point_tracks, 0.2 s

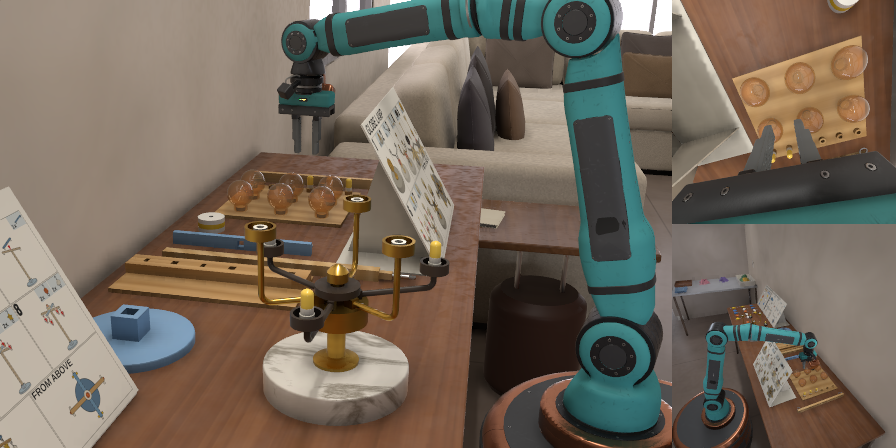R -63 -164 1689, -2 95 32, -96 -10 25, 29. Base. Camera 537, 2 -95 -32
0: (305.8, 90.4, 1.651)
1: (316.5, 147.4, 1.683)
2: (294.8, 145.6, 1.695)
base: (0.000, 0.000, 0.000)

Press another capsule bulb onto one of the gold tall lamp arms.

0: (307.6, 94.1, 1.719)
1: (317.8, 148.6, 1.753)
2: (297.0, 147.0, 1.765)
